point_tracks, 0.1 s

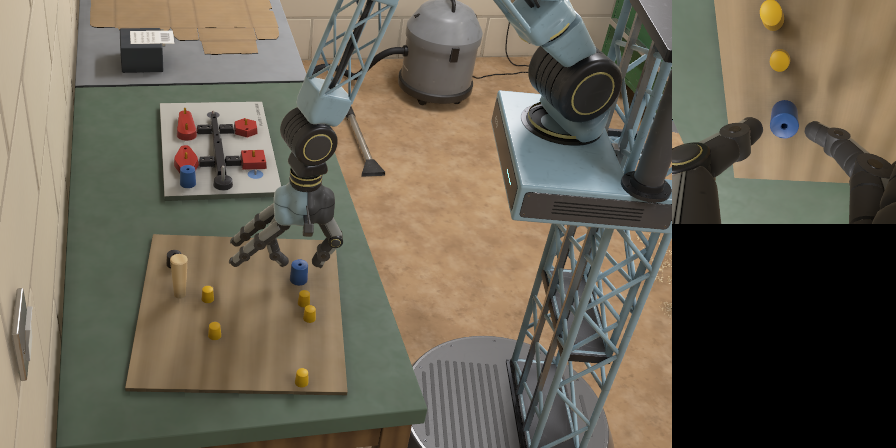R -69 64 1719, -8 79 61, -100 -3 -9, 44, tips 0 -35 176, 30 125 157, 0 33 178, -30 125 157. Base. Camera 2031, 9 -79 -61
0: (302.9, 206.5, 1.646)
1: (316.0, 256.3, 1.722)
2: (283.1, 255.5, 1.716)
3: (0.000, -0.035, 0.176)
4: (0.030, 0.125, 0.157)
5: (0.000, 0.033, 0.178)
6: (-0.030, 0.125, 0.157)
base: (0.000, 0.000, 0.000)

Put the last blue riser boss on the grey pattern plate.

0: (302.5, 212.0, 1.654)
1: (315.3, 261.4, 1.730)
2: (282.8, 260.6, 1.724)
3: (0.000, -0.034, 0.176)
4: (0.030, 0.124, 0.157)
5: (0.000, 0.032, 0.178)
